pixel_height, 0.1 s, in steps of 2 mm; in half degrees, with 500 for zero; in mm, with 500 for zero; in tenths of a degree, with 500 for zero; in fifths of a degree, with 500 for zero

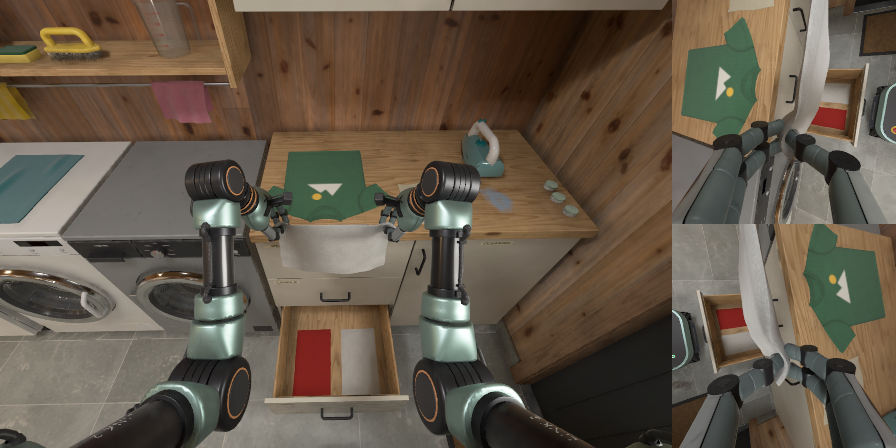R 122 512 457, -26 88 40, 12 -39 91, 0, tips 0 -8 144, 12 7 146, -12 7 145. L -131 512 459, 27 88 40, 11 39 -92, 0, tips 0 9 145, 12 -7 146, -12 -5 147. Base. Head 0 48. Camera 1588, 0 74 67, 100 0 0

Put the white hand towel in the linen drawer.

R386227532500500500501t500530480i500475486m500478488 L280226532500500500500t500467478i500525485m500526484 B500500500
